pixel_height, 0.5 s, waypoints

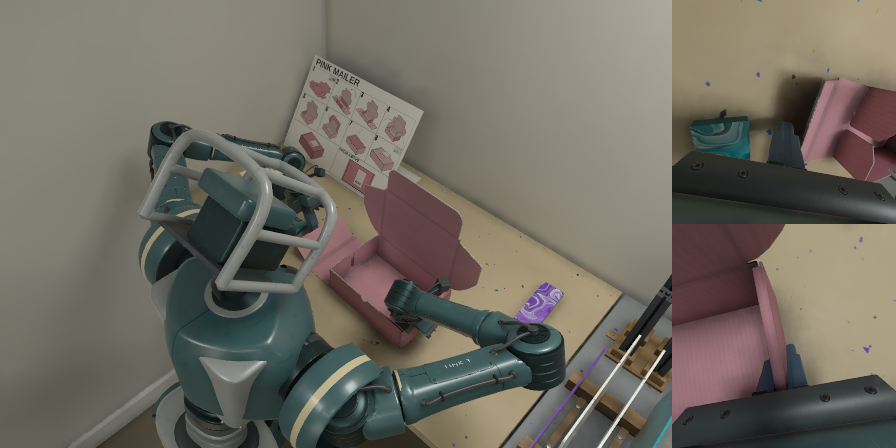R 210 1065 719, 34 89 31, 67 0 -74, 9. L -50 1063 1015, 27 92 -30, 61 -40 -68, 0. Base. Camera 1089, 0 71 70, 100 -1 0

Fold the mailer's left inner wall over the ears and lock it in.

R422323023501500500497 L324228065505491480501 B500500500
